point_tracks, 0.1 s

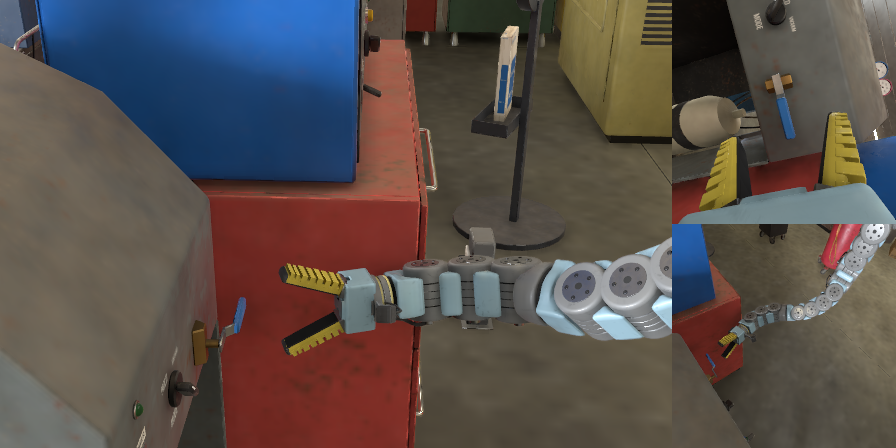R -77 127 1252, -96 12 -24, -1 -89 -45, 92. Base. Camera 1533, 0 -89 -45
0: (361.0, 298.9, 1.280)
1: (282.7, 343.2, 1.277)
2: (280.1, 277.3, 1.227)
base: (0.000, 0.000, 0.000)

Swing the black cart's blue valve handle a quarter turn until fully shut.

0: (381.0, 300.7, 1.278)
1: (302.3, 344.7, 1.274)
2: (301.3, 278.5, 1.224)
